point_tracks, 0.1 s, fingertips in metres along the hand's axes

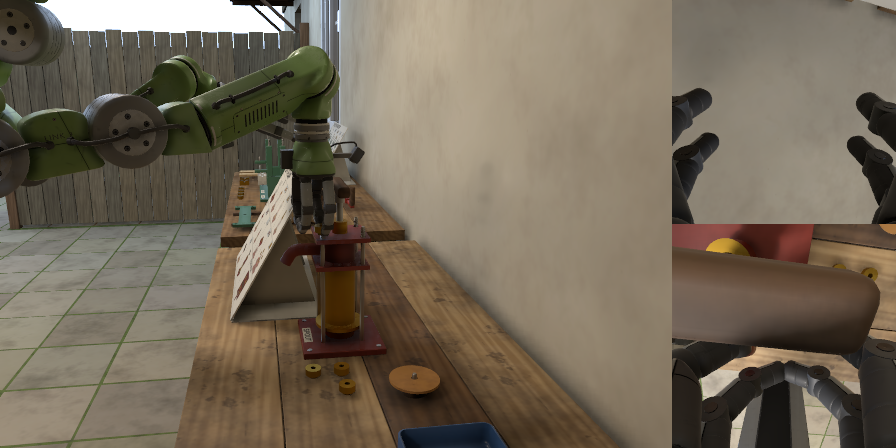R -41 5 957, 0 97 25, 28 24 -93, 19, tips 19 -18 146, 18 17 146, -18 5 142, -18 -5 142. L -96 -201 1177, 80 28 52, -48 -22 85, 102, tips 18 59 146, 18 -59 146, -18 -59 146, -18 59 146. Base. Camera 482, 0 -97 -25
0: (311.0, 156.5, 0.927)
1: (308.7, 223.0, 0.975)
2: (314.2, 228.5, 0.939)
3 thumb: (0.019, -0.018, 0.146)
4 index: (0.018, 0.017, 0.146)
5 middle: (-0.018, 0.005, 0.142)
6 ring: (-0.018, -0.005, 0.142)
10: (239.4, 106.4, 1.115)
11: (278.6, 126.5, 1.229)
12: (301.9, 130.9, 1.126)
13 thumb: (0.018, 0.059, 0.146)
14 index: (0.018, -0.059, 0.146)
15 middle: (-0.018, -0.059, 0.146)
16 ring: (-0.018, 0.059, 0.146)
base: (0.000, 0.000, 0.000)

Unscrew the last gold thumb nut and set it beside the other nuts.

0: (311.7, 156.0, 0.923)
1: (309.4, 223.9, 0.964)
2: (314.9, 227.1, 0.943)
3 thumb: (0.019, 0.004, 0.136)
4 index: (0.018, -0.015, 0.130)
5 middle: (-0.018, -0.015, 0.131)
6 ring: (-0.018, 0.014, 0.130)
10: (239.4, 106.3, 1.114)
11: (278.6, 126.5, 1.229)
12: (301.9, 130.9, 1.125)
13 thumb: (0.018, 0.058, 0.147)
14 index: (0.018, -0.059, 0.147)
15 middle: (-0.018, -0.059, 0.147)
16 ring: (-0.018, 0.059, 0.147)
